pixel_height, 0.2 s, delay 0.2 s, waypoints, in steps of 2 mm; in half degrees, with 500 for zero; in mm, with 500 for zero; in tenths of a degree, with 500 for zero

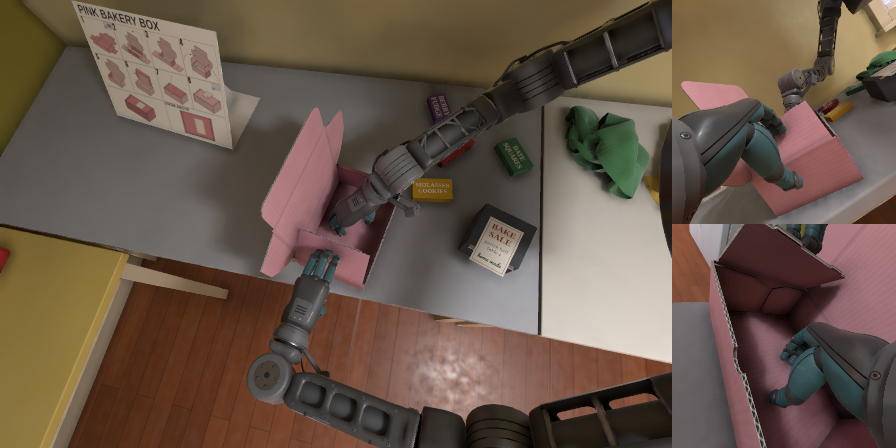R -17 747 243, 0 100 0, -94 0 -34, 52, tips 15 13 125, 21 80 125, 4 80 125, -12 80 122. L -72 654 101, 21 79 58, -27 62 -74, 75, tips 15 -1 125, 21 -90 126, 4 -92 125, -13 -93 122. Base. Camera 1545, -8 95 31, 100 9 0

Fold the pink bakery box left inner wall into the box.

R354225397500500501497t501503499i500500500m500500500 L334266434502500499503t500500500i500497500m500501500r500500500 B500500500
